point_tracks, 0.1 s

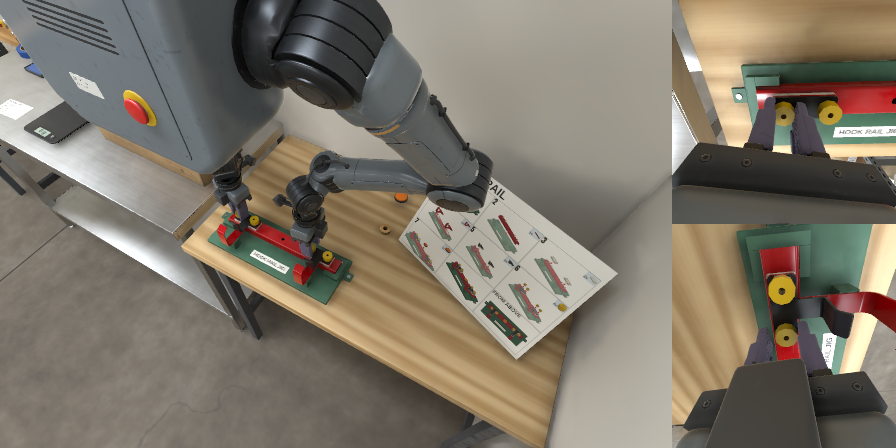R -67 58 1008, 1 58 81, -41 74 -53, 34. L -275 -35 1080, 1 59 81, 74 54 -40, 23. Base. Camera 917, -1 -59 -81
0: (306.7, 217.8, 0.911)
1: (314.2, 236.8, 1.022)
2: (305.1, 252.5, 0.994)
10: (229.1, 182.6, 0.983)
11: (243.8, 214.8, 1.072)
12: (234.2, 206.8, 1.089)
base: (0.000, 0.000, 0.000)

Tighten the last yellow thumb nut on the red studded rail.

0: (306.3, 217.8, 0.911)
1: (313.7, 237.1, 1.022)
2: (305.0, 252.9, 0.993)
10: (228.8, 182.7, 0.983)
11: (240.9, 212.8, 1.076)
12: (236.4, 209.1, 1.084)
